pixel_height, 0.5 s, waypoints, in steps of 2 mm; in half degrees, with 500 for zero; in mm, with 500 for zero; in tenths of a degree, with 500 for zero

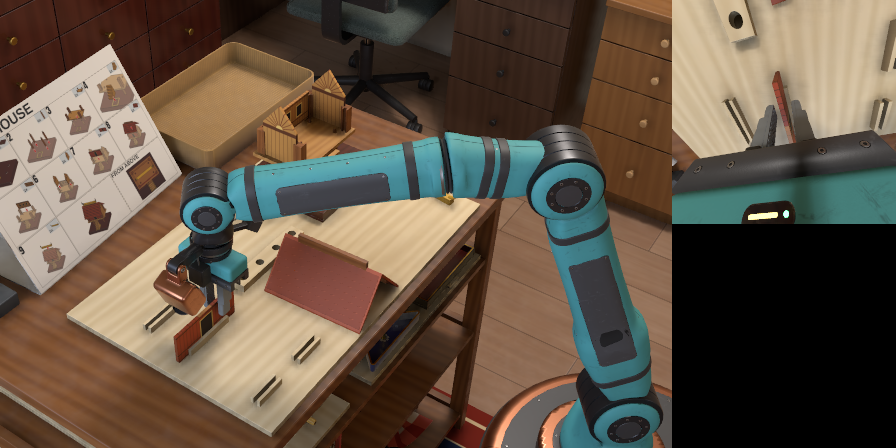R -177 1189 1195, 0 100 0, 83 0 -56, 22. Base. Camera 2116, 1 64 76, 100 -2 0

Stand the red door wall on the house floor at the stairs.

R216305460500500501500 B500500500
